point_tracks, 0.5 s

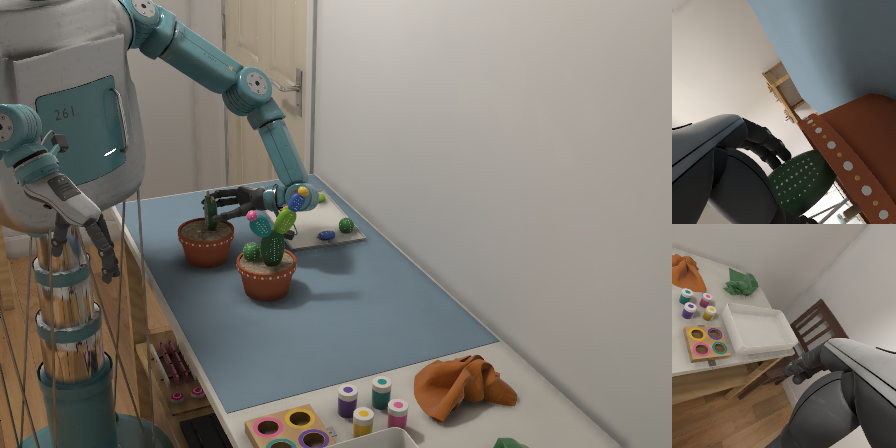R -382 55 1252, -3 90 44, 85 26 -46, 96, tips 15 -12 123, 21 106 124, 4 106 125. L -294 -31 1973, -91 32 -28, 40 42 -82, 65, tips 16 -7 124, 24 -87 126, 7 -87 125. Base. Camera 976, 3 -90 -44
0: (74.2, 186.7, 1.199)
1: (56.0, 248.8, 1.279)
2: (110.3, 270.2, 1.225)
3: (0.015, -0.012, 0.123)
4: (0.021, 0.106, 0.124)
5: (0.004, 0.106, 0.125)
10: (258.5, 194.5, 2.006)
11: (216.7, 217.3, 1.938)
12: (206.8, 202.9, 2.007)
13: (0.016, -0.007, 0.124)
14: (0.024, -0.087, 0.126)
15: (0.007, -0.087, 0.125)
base: (0.000, 0.000, 0.000)

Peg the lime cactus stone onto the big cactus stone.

10: (263.6, 183.3, 2.002)
11: (222.0, 206.8, 1.938)
12: (212.5, 193.7, 2.003)
13: (0.016, -0.010, 0.124)
14: (0.024, -0.086, 0.126)
15: (0.007, -0.085, 0.125)
